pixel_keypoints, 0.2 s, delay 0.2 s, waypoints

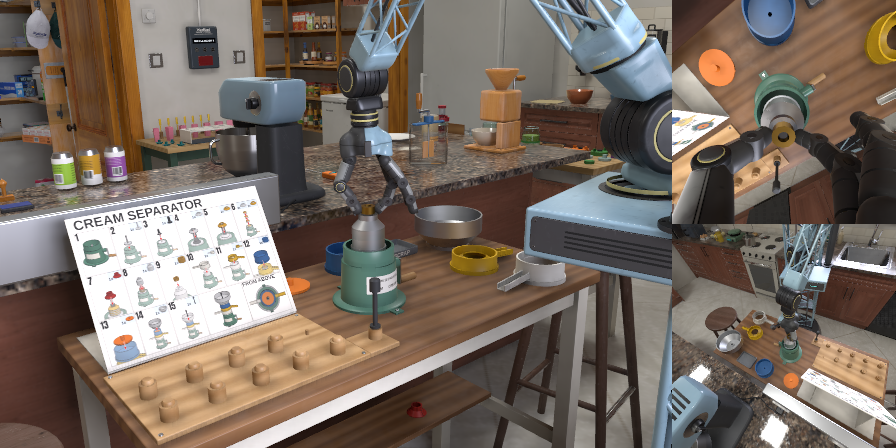R 72 -43 1411, 6 95 30, 100 -7 2, 26, tips 0 -27 175, 30 95 176, 0 22 178, -30 95 176. Base. Camera 573, -3 -96 -28

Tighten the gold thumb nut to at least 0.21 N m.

R529391500520472500542469501t500498500i500501500m500501500r500500500 B500500500
